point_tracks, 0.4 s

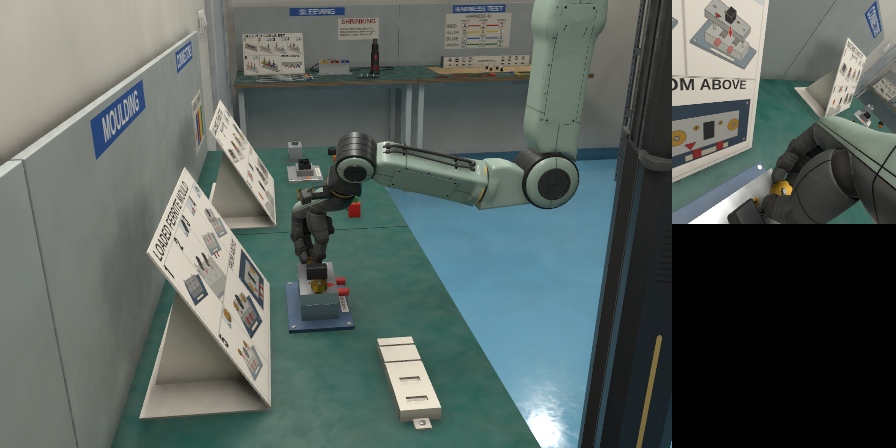R -46 67 1287, 0 94 35, -54 -30 79, 19, tips 26 36 149, 31 72 149, 8 76 150, -13 52 67. Base. Camera 597, -1 -94 -35
0: (310.9, 199.6, 1.244)
1: (316.9, 259.6, 1.271)
2: (307.1, 253.1, 1.302)
3: (0.026, 0.036, 0.149)
4: (0.031, 0.072, 0.149)
5: (0.008, 0.076, 0.150)
6: (-0.013, 0.052, 0.067)
base: (0.000, 0.000, 0.000)

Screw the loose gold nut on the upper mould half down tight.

0: (311.7, 199.7, 1.245)
1: (318.6, 260.0, 1.271)
2: (307.7, 252.8, 1.305)
3: (0.027, 0.033, 0.148)
4: (0.030, 0.075, 0.149)
5: (0.008, 0.079, 0.150)
